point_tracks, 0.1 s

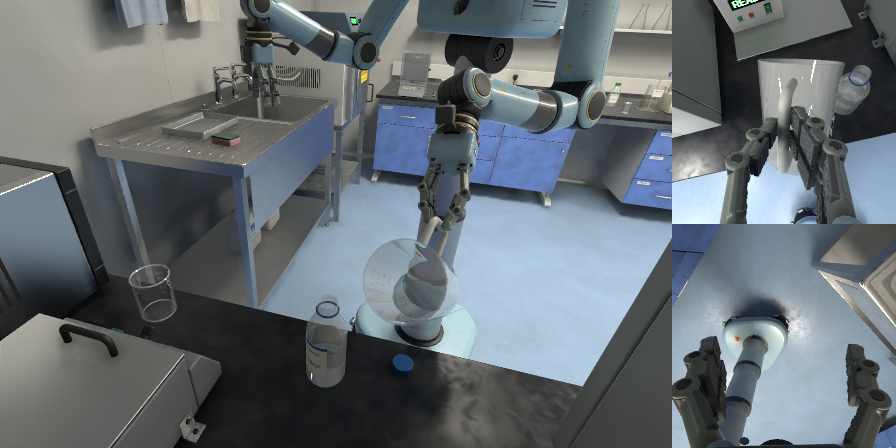R -198 -331 980, -4 86 51, -49 -46 74, 104. L 157 -1 549, -24 94 -22, -86 -11 50, 11. Camera 557, 4 -86 -51
0: (259.1, 52.6, 0.919)
1: (270.3, 106.1, 0.933)
2: (254.9, 96.7, 1.026)
10: (451.6, 151.6, 0.576)
11: (428.0, 221.4, 0.557)
12: (448.5, 223.6, 0.541)

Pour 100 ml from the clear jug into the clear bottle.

0: (259.2, 52.5, 0.919)
1: (270.4, 106.0, 0.934)
2: (255.0, 96.7, 1.026)
10: (420.5, 130.4, 0.577)
11: (403.0, 202.7, 0.568)
12: (415.3, 203.6, 0.558)
